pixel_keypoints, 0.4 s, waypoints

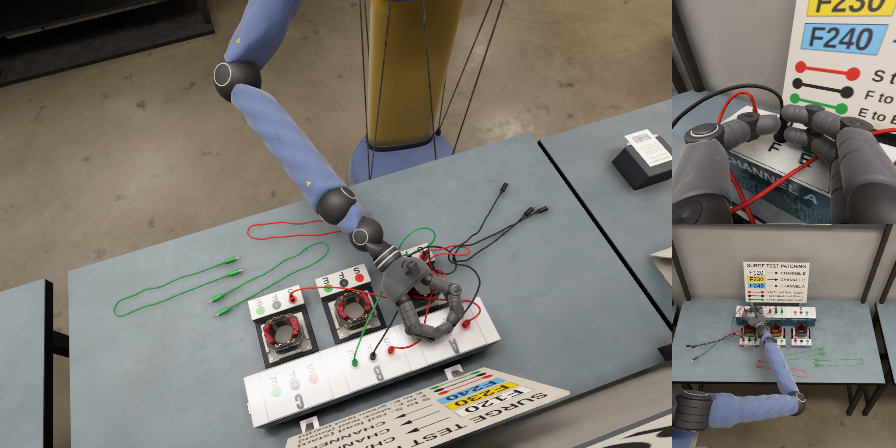R 236 218 855, 64 74 -21, -77 59 -26, 2, tips 0 -16 160, 15 6 160, -15 11 161. Base. Camera 992, -5 -46 -89

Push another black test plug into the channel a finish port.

R573591515613653515608661517t500515491i500490494m500487493 B500500500
